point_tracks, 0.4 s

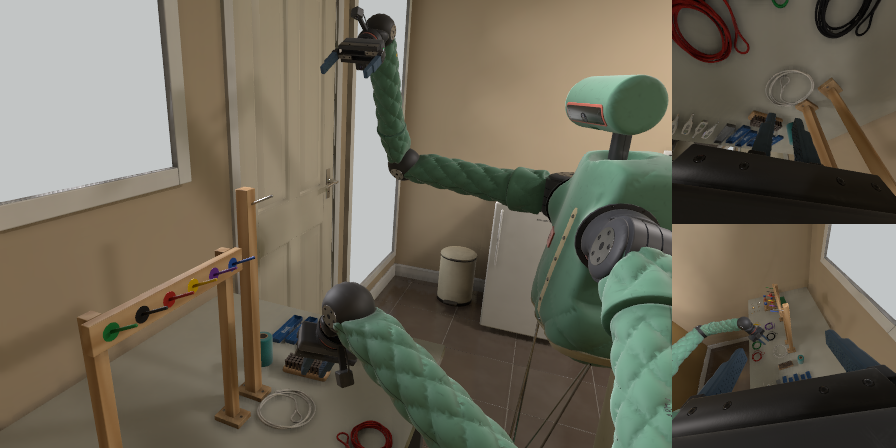R 23 -381 1097, -46 70 -54, -87 -24 44, 110. L -43 283 864, -31 69 65, -95 -23 -20, 24. Camera 679, 2 -95 -30
0: (365.0, 45.7, 1.162)
1: (368.0, 71.5, 1.069)
2: (321.9, 67.0, 1.126)
10: (331.5, 335.7, 0.786)
11: (302.1, 366.1, 0.860)
12: (323.9, 369.9, 0.869)

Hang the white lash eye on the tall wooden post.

0: (365.1, 45.8, 1.162)
1: (368.0, 71.5, 1.069)
2: (321.9, 67.0, 1.125)
10: (313.4, 364.0, 0.816)
11: (292.7, 388.7, 0.898)
12: (311.4, 386.0, 0.910)
